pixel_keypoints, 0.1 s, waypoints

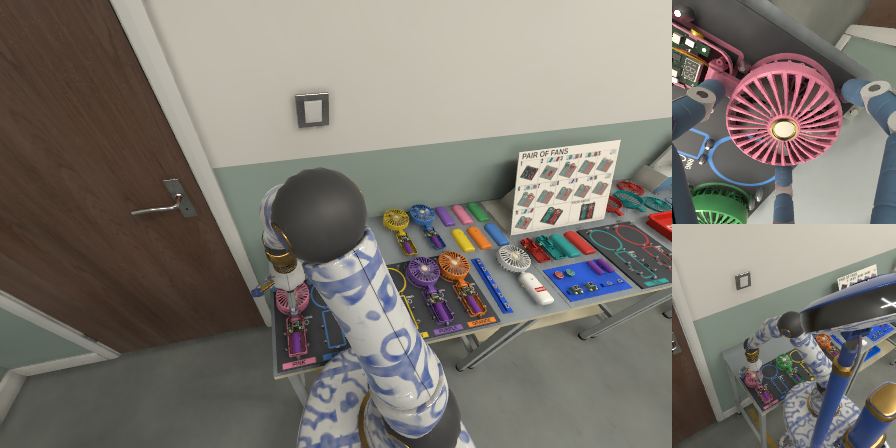R -127 202 751, 0 68 73, -21 -71 67, 104, tips 0 -60 146, 52 30 147, -52 30 146. Base. Camera 730, 0 -69 -73

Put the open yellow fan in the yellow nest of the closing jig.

R450562485459628483454568492t500500500i501500500m499500500 B501500500
